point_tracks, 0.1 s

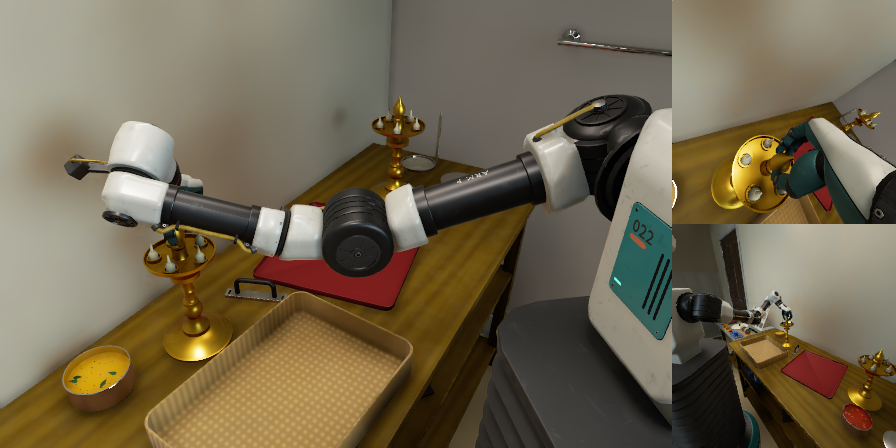R -277 13 871, 1 84 54, -4 -54 84, 22, tips 15 27 124, 24 65 125, 6 65 125, -10 43 56, -22 42 50. Base. Camera 728, -2 -84 -54
0: (160.5, 167.9, 0.805)
1: (171.6, 237.4, 0.853)
2: (177.1, 223.8, 0.888)
3: (0.015, 0.027, 0.124)
4: (0.024, 0.065, 0.125)
5: (0.006, 0.065, 0.125)
6: (-0.010, 0.043, 0.056)
7: (-0.022, 0.042, 0.050)
base: (0.000, 0.000, 0.000)

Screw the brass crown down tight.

0: (161.0, 167.6, 0.807)
1: (173.4, 234.7, 0.860)
2: (176.2, 225.7, 0.884)
3: (0.015, 0.033, 0.122)
4: (0.024, 0.063, 0.124)
5: (0.006, 0.062, 0.124)
6: (-0.010, 0.044, 0.056)
